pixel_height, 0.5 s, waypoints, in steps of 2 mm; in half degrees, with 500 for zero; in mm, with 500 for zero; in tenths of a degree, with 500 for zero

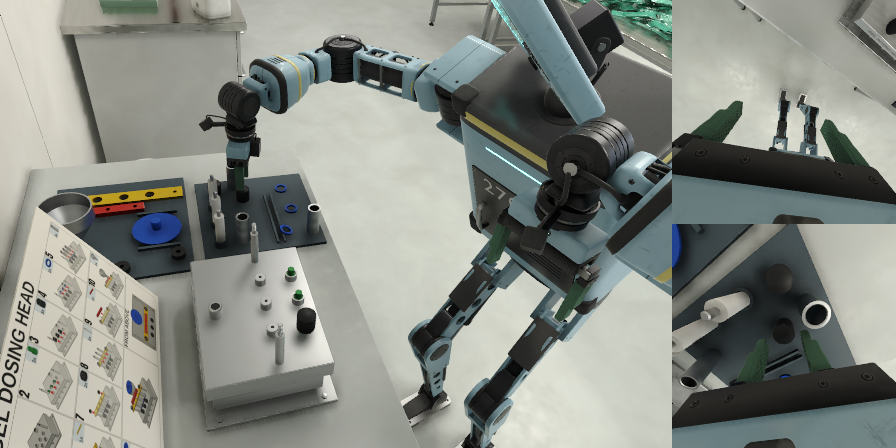R -169 742 1002, -1 100 -1, 3 1 100, 46. L 308 490 470, 1 100 0, -57 0 82, 110. Base. Camera 1612, 6 65 75, 100 -8 0

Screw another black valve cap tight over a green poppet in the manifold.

R241188420 L527281561 B500500500
